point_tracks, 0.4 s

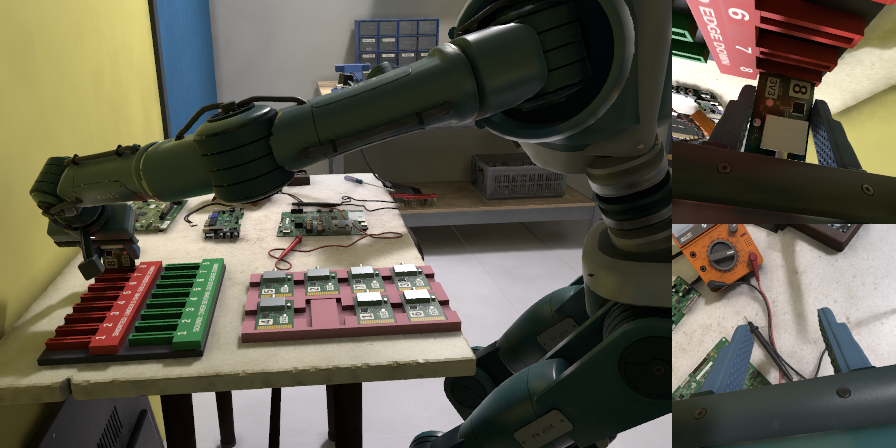R -16 -160 1277, -54 56 63, 61 -26 75, 58. L -349 44 927, -2 44 90, -100 4 -4, 49. Base. Camera 1116, -2 -94 -33
0: (359.2, 112.5, 1.202)
1: (316.6, 152.6, 1.248)
2: (338.6, 146.7, 1.306)
10: (87.3, 216.8, 0.819)
11: (92.5, 251.5, 0.925)
12: (136.6, 249.8, 0.928)
base: (0.000, 0.000, 0.000)

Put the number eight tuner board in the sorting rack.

0: (359.1, 112.4, 1.202)
1: (316.5, 152.6, 1.248)
2: (338.5, 146.7, 1.306)
10: (87.5, 217.3, 0.819)
11: (89.4, 252.2, 0.926)
12: (139.9, 250.3, 0.929)
